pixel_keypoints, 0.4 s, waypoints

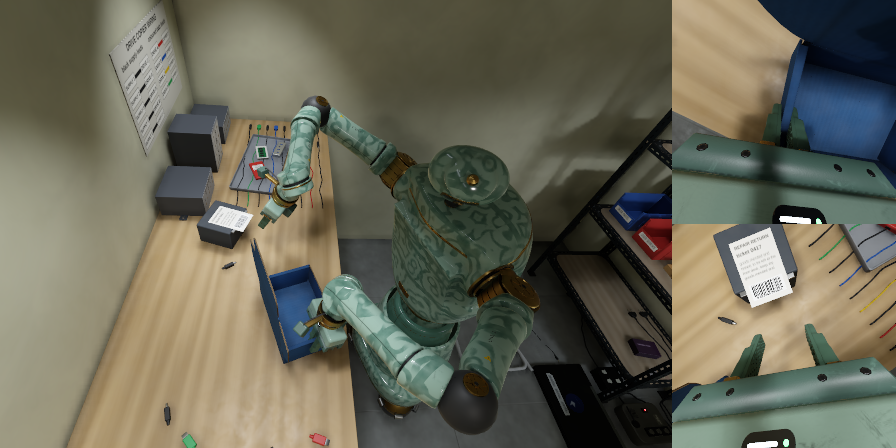R -199 -22 1004, -48 41 78, 39 -69 61, 57. L -56 297 839, -34 72 61, -39 -70 60, 9. Base. Camera 1714, 10 -68 -73

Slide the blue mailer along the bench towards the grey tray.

R437417574418459573437438572 L493634506473658516482691494 B500500500
